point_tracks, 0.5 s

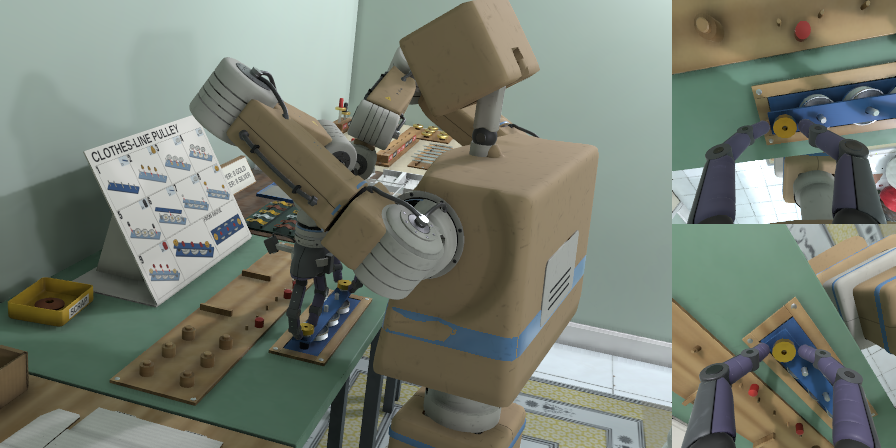R 18 107 1519, -9 94 32, 52 32 -79, 33, tips 0 -25 146, 0 24 146. L -50 167 1325, -9 94 32, 42 -26 87, 33, tips 0 25 146, 0 -25 147. Base. Camera 635, 9 -94 -32
0: (350.6, 219.7, 1.480)
1: (337.0, 274.3, 1.540)
2: (351.8, 284.8, 1.498)
3: (0.000, -0.025, 0.146)
4: (0.000, 0.024, 0.146)
10: (310.7, 256.6, 1.287)
11: (311.9, 318.2, 1.348)
12: (297.3, 330.0, 1.302)
13: (0.000, 0.025, 0.146)
14: (0.000, -0.025, 0.147)
base: (0.000, 0.000, 0.000)

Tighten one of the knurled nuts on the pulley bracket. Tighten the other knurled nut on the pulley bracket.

0: (350.5, 219.8, 1.481)
1: (330.4, 279.0, 1.516)
2: (358.0, 280.4, 1.521)
10: (311.2, 256.3, 1.286)
11: (296.0, 317.4, 1.344)
12: (315.2, 330.1, 1.306)
